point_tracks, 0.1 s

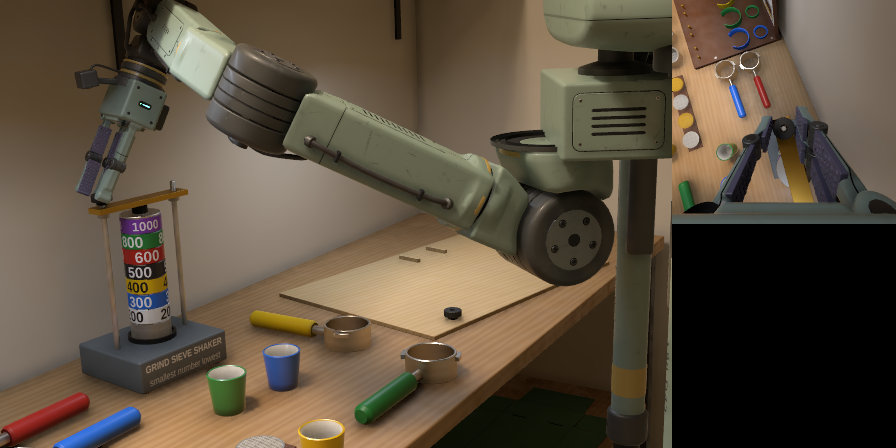R -317 -50 1261, -35 94 -5, -56 -16 81, 29. Base. Camera 509, -5 -97 -23
0: (131.5, 102.8, 1.267)
1: (106.4, 188.0, 1.241)
2: (93.4, 183.2, 1.281)
base: (0.000, 0.000, 0.000)

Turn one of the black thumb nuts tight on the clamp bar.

0: (132.3, 102.9, 1.264)
1: (104.1, 187.5, 1.245)
2: (95.6, 183.7, 1.276)
